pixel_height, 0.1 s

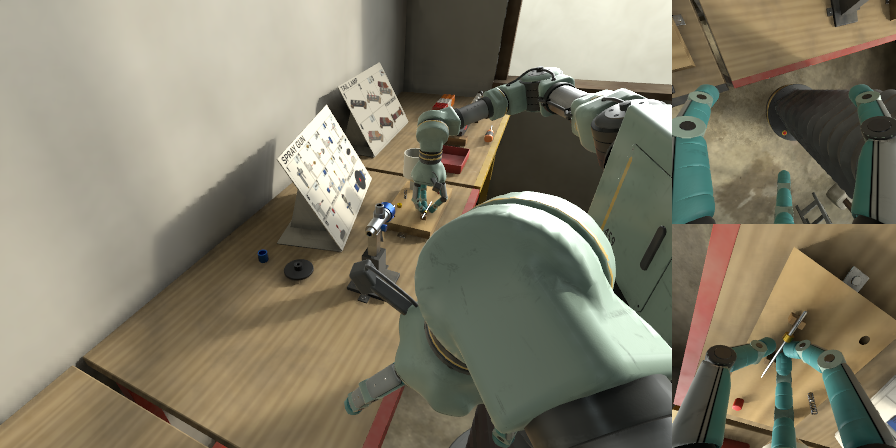R 228 600 939, 0 100 0, -89 0 46, 8, tips 0 -19 147, 7 4 147, -7 4 147. L 76 353 232, -2 92 39, 21 -37 90, 142, tips 0 82 147, 71 -41 147, -71 -41 147. Base. Camera 644, -3 57 82, 100 6 0

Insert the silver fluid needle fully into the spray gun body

R424206045500500500497t500502500i498499500m503499499 B500500500
